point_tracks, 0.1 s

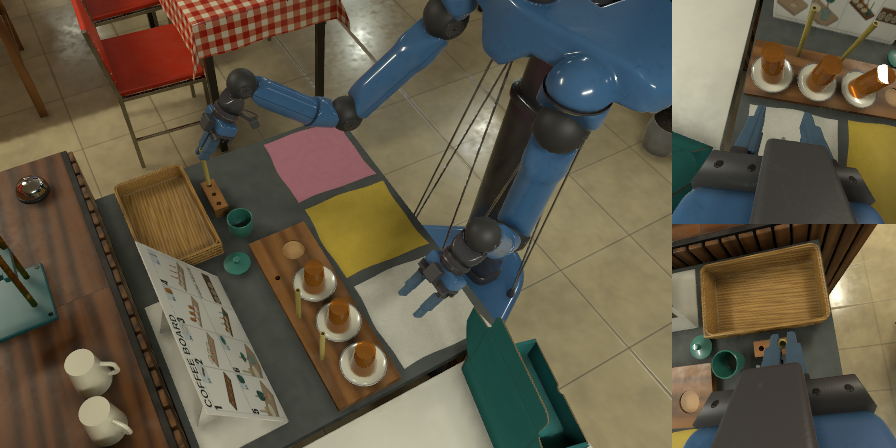R -350 -186 1571, -53 71 47, -50 -71 50, 11. L 172 174 1340, -61 68 40, -47 -72 51, 51. Base. Camera 2130, 3 -59 -81
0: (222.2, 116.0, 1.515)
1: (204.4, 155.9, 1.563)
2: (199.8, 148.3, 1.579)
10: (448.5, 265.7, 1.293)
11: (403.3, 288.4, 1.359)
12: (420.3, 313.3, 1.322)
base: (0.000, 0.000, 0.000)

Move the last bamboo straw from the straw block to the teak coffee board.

0: (222.0, 114.8, 1.511)
1: (203.8, 154.5, 1.560)
2: (199.7, 147.6, 1.574)
10: (448.5, 265.8, 1.293)
11: (403.3, 288.5, 1.358)
12: (420.3, 313.4, 1.322)
